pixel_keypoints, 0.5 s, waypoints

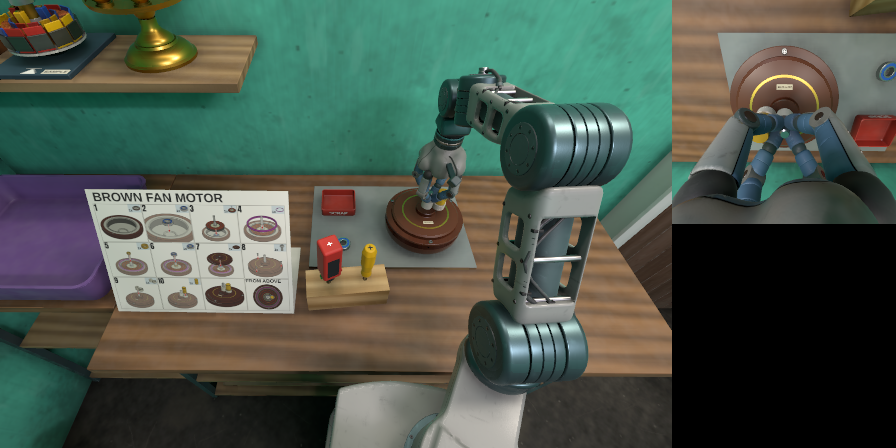R 240 -75 814, 0 63 78, -71 -55 45, 6, tips 0 -12 156, 13 0 156, 0 13 157, -12 0 157. Base. Head 9 51. Camera 1555, 0 -63 -78

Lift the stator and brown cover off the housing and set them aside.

R612366433602431443596425439t500531476i456500459m500454456r546500456 B500500500 E499500
